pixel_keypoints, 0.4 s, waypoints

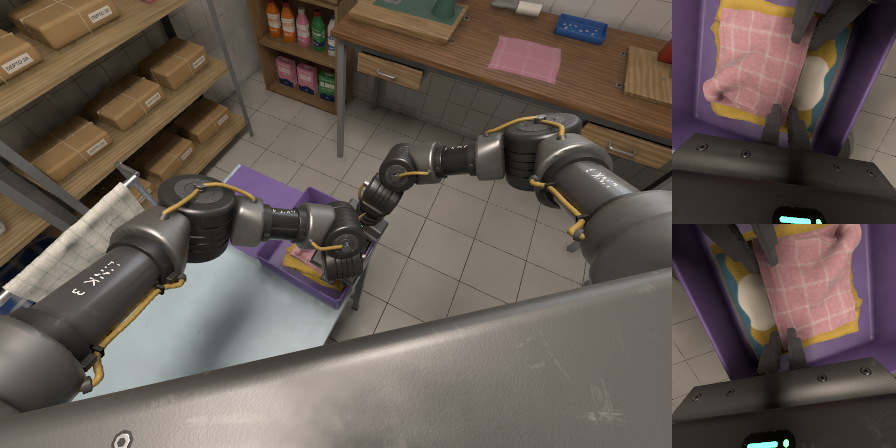R 39 42 836, -31 52 80, -82 -58 6, 11. L -10 113 794, -10 20 97, 87 50 -2, 12. Base. Head -12 60. Camera 797, 0 -50 -87

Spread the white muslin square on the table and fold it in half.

R531486499522529497508516499 L501558499504570498490559500 B500500500 E499500
